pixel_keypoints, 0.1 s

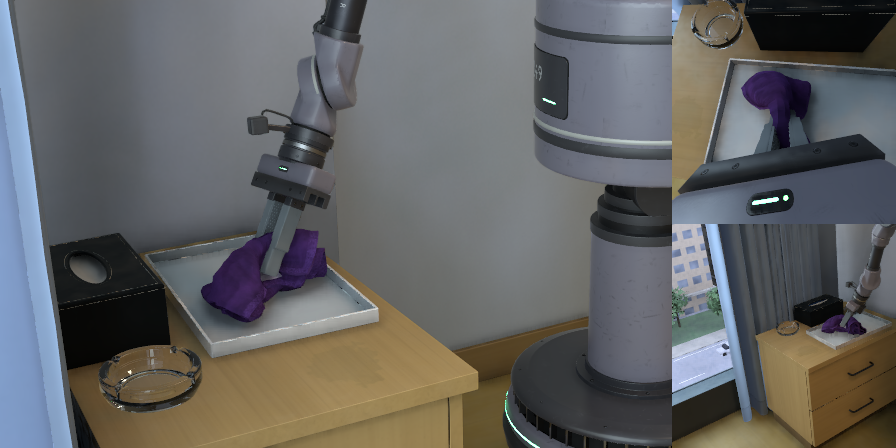R -97 54 1516, -33 95 -2, -67 -21 71, 15. Camera 1136, -5 -94 -33

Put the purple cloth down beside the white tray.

R457432500443565493413547507
